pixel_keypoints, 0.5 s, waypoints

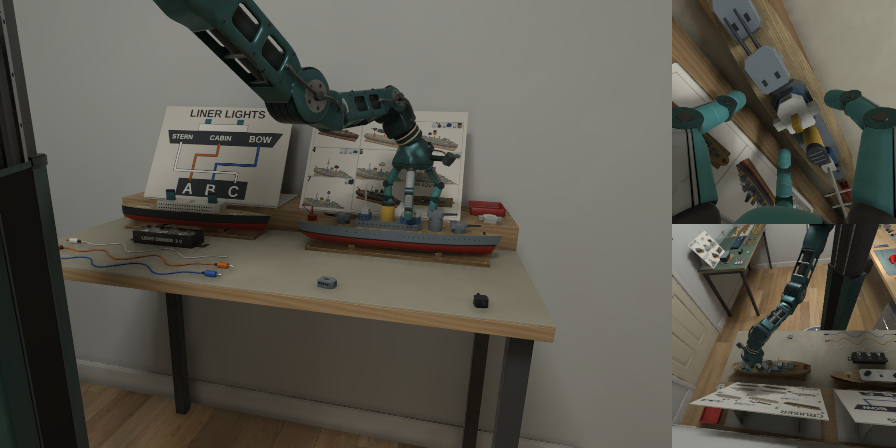R 174 -38 997, 0 97 25, -96 6 -26, 96, tips 0 -55 152, 50 29 152, -48 28 152. Base. Camera 322, 2 -97 -26

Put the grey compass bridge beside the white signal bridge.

R568364457590440465546450471t500500500i499498500m500501500 B500500500
